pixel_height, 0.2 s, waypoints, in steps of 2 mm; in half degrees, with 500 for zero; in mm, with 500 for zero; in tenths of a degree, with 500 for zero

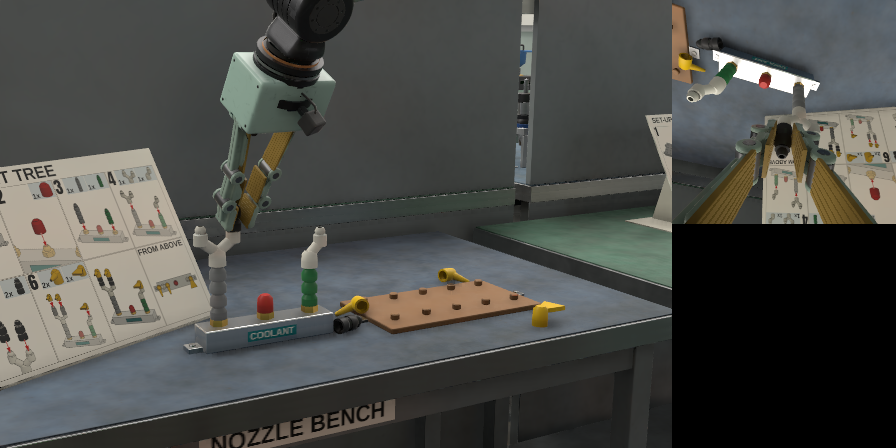R -139 257 1309, -31 87 39, -78 -1 -62, 23. Base. Camera 1263, 0 21 98, 100 -1 0

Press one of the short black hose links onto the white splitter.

R236221494497500498477 B500500500
